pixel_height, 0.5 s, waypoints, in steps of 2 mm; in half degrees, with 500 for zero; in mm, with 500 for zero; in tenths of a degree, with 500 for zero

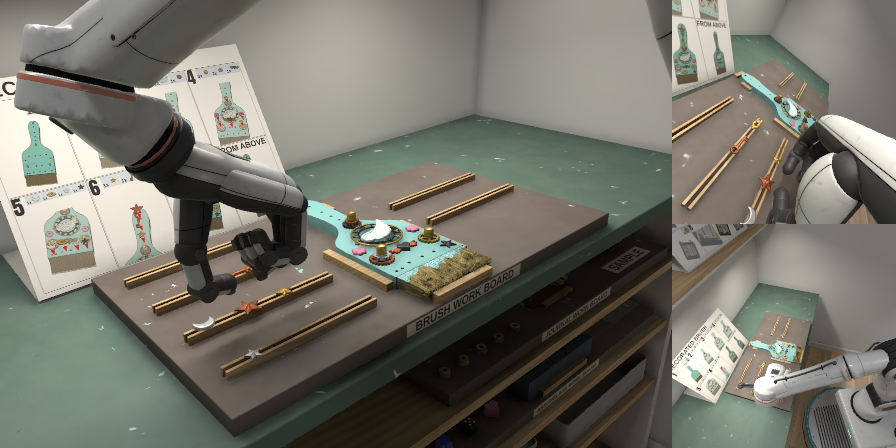R -112 337 589, 1 100 2, 74 -2 67, 10, tips 25 44 154, 25 89 157, 9 61 105, -14 57 94, -31 56 84. Base. Camera 1205, -2 41 91, 100 4 0

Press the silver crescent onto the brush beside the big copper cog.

R206311427498504501501t500500500i500499500m500500500r500500500l500500500 B500500500
